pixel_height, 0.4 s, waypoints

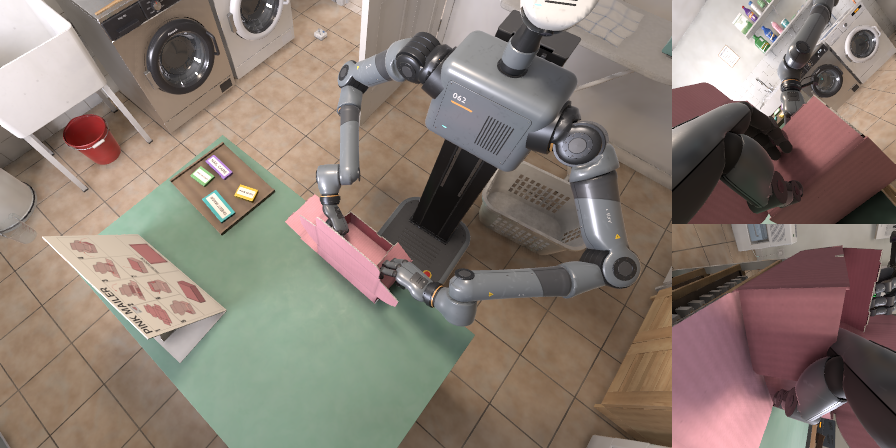R -38 1102 447, -48 69 -54, 74 0 -67, 0, tips 14 38 122, 24 51 125, 6 52 124, -13 52 120. L 159 1005 306, -40 90 19, 63 42 -66, 36, tips 16 -20 123, 26 -71 124, 6 -74 125, -15 -73 121. Base. Camera 1124, -1 91 42, 100 1 0

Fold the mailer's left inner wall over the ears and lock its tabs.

R326243011499500501500t506527488i499482492m500494497r500498500 L388277080500500500501t500500500i500498501m500500500r500500500 B500500500
